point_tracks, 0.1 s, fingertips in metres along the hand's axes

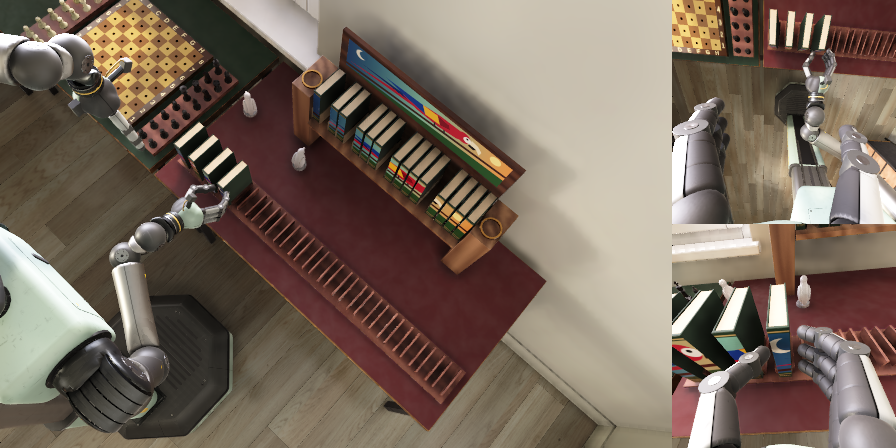R -339 -83 1504, 59 -50 64, 74 66 -16, 32, tips 0 -26 145, 23 24 147, 0 24 147, -23 24 147. L -476 -219 1138, -6 30 95, 74 65 -16, 126, tips 0 76 145, 23 -74 147, 0 -74 147, -23 -74 147. Base. Camera 1552, 6 -30 -95
0: (183.5, 214.5, 1.428)
1: (209.6, 188.0, 1.509)
2: (222.3, 199.7, 1.500)
3 thumb: (0.000, -0.026, 0.145)
4 index: (0.023, 0.024, 0.147)
5 middle: (0.000, 0.024, 0.147)
6 ring: (-0.023, 0.024, 0.147)
10: (93.2, 91.4, 1.024)
11: (137.3, 142.7, 1.126)
12: (91.5, 100.6, 1.150)
13 thumb: (0.000, 0.076, 0.145)
14 index: (0.023, -0.074, 0.147)
15 middle: (0.000, -0.074, 0.147)
16 ring: (-0.023, -0.074, 0.147)
base: (0.000, 0.000, 0.000)

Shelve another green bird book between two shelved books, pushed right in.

0: (189.9, 209.0, 1.437)
1: (215.5, 182.9, 1.517)
2: (228.1, 194.6, 1.509)
3 thumb: (0.000, -0.025, 0.145)
5 middle: (0.000, 0.023, 0.147)
10: (93.7, 91.2, 1.024)
11: (137.7, 142.5, 1.127)
12: (91.9, 100.4, 1.150)
